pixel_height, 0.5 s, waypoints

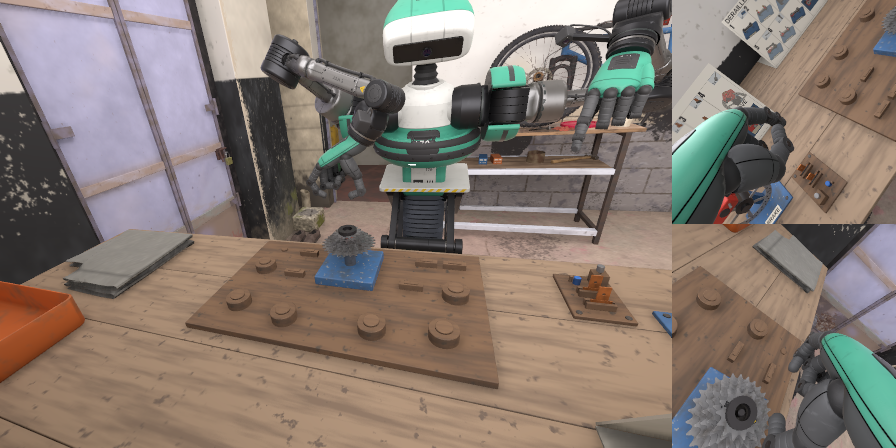R -18 235 616, 0 100 -1, -95 0 32, 31, tips 16 15 107, 16 78 108, 6 44 74, -10 40 66, -21 39 60. L 440 140 554, -1 100 1, 67 0 74, 0, tips 33 -78 94, 29 -110 122, 6 -40 64, -10 -38 59, -22 -37 54. Base. Camera 421, -4 43 90, 100 10 0

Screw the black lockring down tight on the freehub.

R326178229500474500501t501501500i500500500m500500500r500500499l500500499 L591138281t500500500i500499500m500501500r500500501l500500500 B500500500
